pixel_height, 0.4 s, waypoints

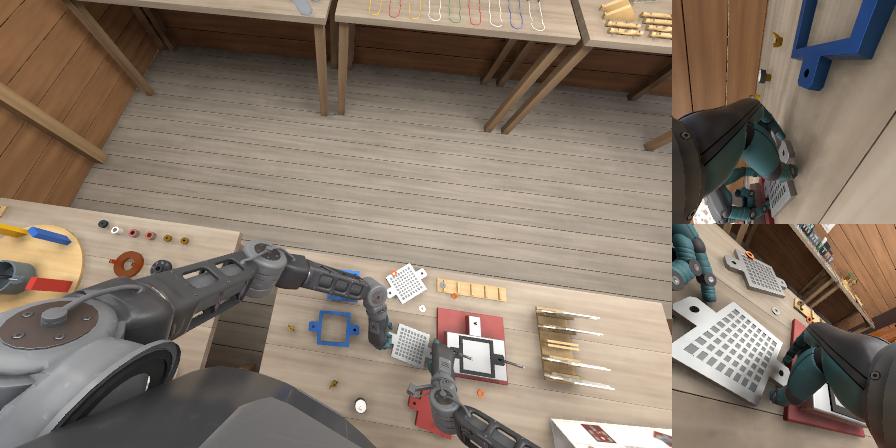R 325 909 -142, 15 99 -6, 36 0 93, 30, tips 14 15 124, 14 76 125, 6 43 75, -10 40 66. L 178 911 -87, 60 77 -22, 34 0 94, 29, tips 13 -16 124, 14 -77 125, 6 -43 74, -10 -40 66. Base. Camera 923, 0 94 33, 100 0 0

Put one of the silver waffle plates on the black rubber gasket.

R432353015500499500493t501505500i501496500m500500500r500500499 L387335014501500500492t502494500i501507500m500500500r499500500 B500500500
